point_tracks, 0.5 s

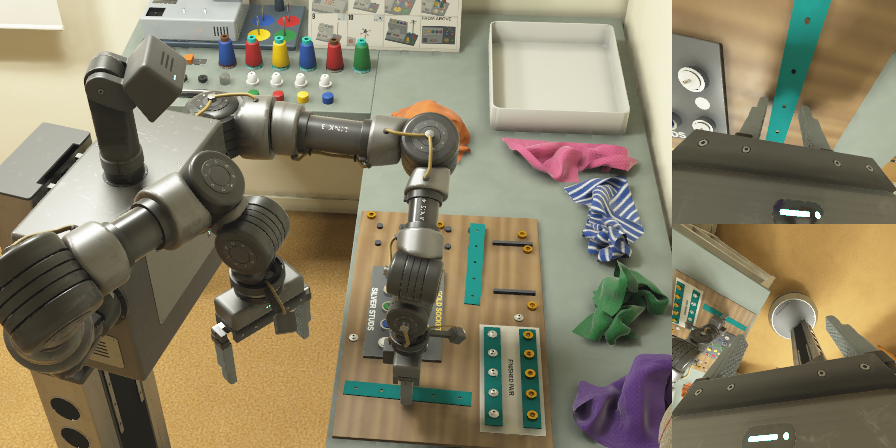R -93 169 1319, 3 75 66, -77 44 -46, 110. L 132 300 1810, 3 75 66, -14 66 -74, 44. Base. Camera 1452, -3 -75 -66
0: (258.0, 285.8, 1.240)
1: (303.5, 325.7, 1.349)
2: (225.4, 374.0, 1.289)
10: (408.2, 342.6, 1.731)
11: (405.1, 399.9, 1.787)
12: (408.1, 372.7, 1.834)
base: (0.000, 0.000, 0.000)

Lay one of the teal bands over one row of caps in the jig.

0: (257.6, 285.5, 1.240)
1: (303.2, 325.4, 1.350)
2: (225.1, 373.7, 1.290)
10: (407.8, 344.9, 1.734)
11: (404.8, 402.2, 1.790)
12: (407.9, 374.9, 1.837)
